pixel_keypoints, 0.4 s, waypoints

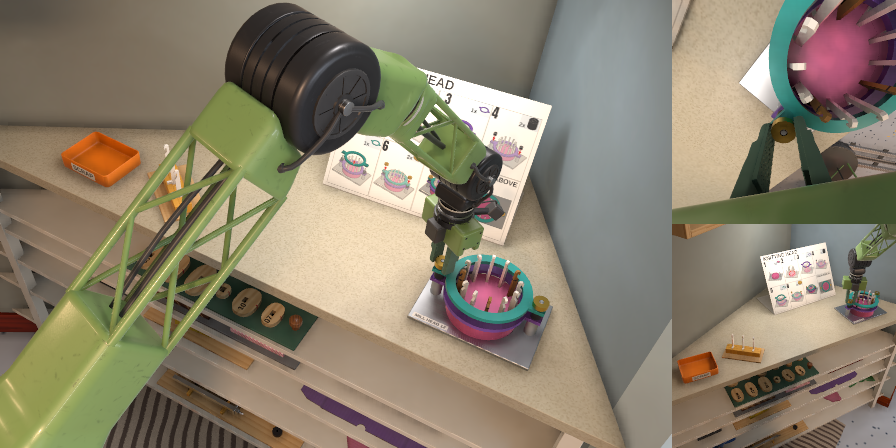R 196 78 1255, -5 72 70, 49 63 -60, 26. Camera 1004, 5 -71 -70

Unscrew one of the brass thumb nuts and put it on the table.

R616492499595545503614577495
